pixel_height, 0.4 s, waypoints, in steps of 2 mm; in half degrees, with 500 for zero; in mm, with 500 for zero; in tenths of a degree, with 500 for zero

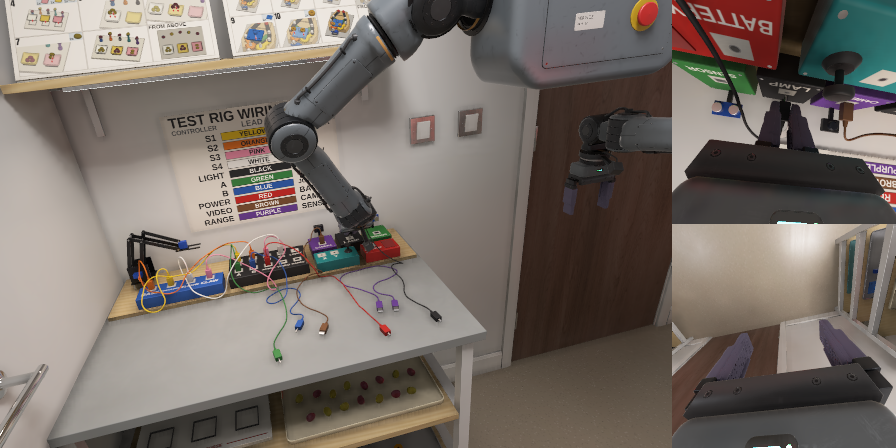R 632 471 1002, 0 100 0, -98 0 -19, 94. L -11 549 1155, -17 62 77, -98 0 -22, 15. Base. Camera 1431, -4 41 91, 99 10 0

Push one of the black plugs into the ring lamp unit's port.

R585205480 L349231437500500500485 B500500500
